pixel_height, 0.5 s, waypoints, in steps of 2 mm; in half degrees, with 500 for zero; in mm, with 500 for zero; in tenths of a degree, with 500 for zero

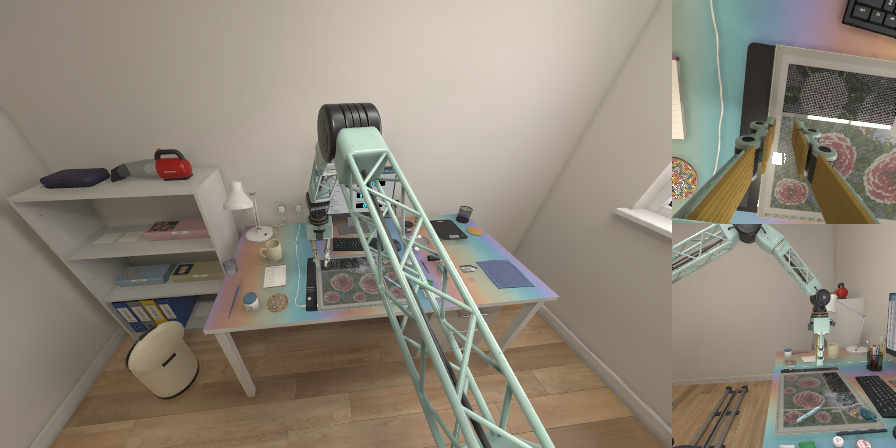R -74 779 833, 1 100 -3, 100 -1 10, 26. Base. Camera 1605, 0 55 83, 100 0 0

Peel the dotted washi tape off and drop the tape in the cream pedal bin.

R321269382500500501500 B500500500
